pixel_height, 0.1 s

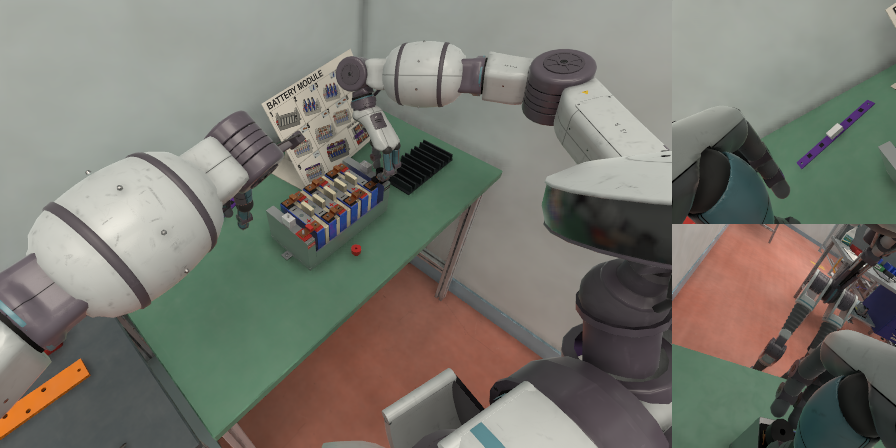R 111 694 815, 0 100 0, 44 0 -90, 24, tips 22 36 153, 33 81 154, 9 80 154. L -205 542 504, 0 100 1, 77 0 -64, 11, tips 22 -36 153, 23 -81 155, 9 -54 93. Base. Camera 850, -1 75 66, 100 2 0

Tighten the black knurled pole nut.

R380167155500509500495i500496500m500495500 L233214308500500500501t500500500i500500500m500500500 B500500500
